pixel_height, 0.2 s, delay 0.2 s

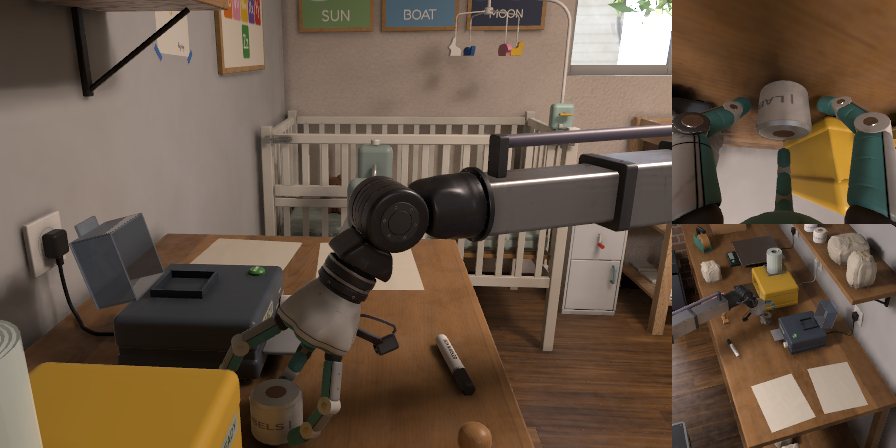R -75 368 523, -52 84 -14, -17 -27 -95, 84, tips 0 -50 146, 44 25 147, -44 25 147. Camera 408, 0 30 96, 100 1 0

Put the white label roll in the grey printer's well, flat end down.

R269400040500500500475t500514500i488493500m512493500
